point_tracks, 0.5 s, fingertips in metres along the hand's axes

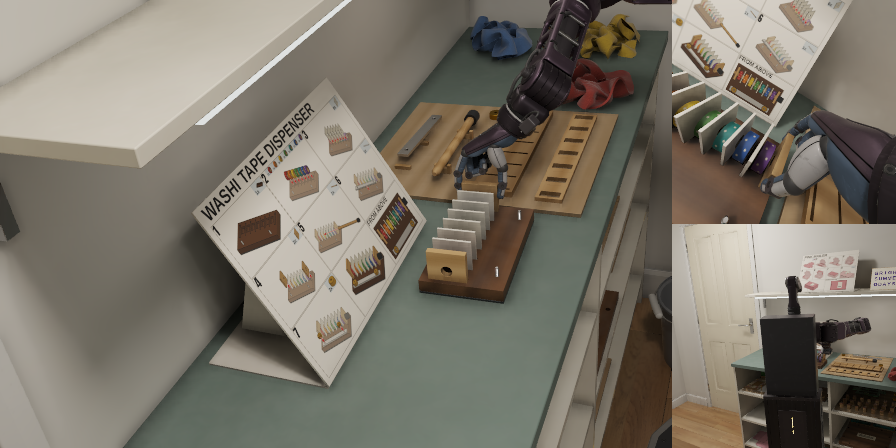R 241 -56 1398, 3 95 32, -91 -10 39, 37, tips 13 6 105, 13 73 106, 6 38 53, -9 36 47, -18 35 43. Base. Camera 785, -14 -84 -53
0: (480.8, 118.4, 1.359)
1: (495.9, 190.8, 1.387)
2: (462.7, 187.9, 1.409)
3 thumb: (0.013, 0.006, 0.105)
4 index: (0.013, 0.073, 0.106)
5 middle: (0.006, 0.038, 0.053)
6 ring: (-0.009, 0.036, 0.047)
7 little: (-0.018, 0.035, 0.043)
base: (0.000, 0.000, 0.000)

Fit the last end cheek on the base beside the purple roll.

0: (480.2, 116.4, 1.358)
1: (497.0, 189.0, 1.384)
2: (460.5, 185.9, 1.408)
3 thumb: (0.013, 0.002, 0.105)
4 index: (0.013, 0.077, 0.106)
6 ring: (-0.009, 0.036, 0.046)
7 little: (-0.018, 0.036, 0.043)
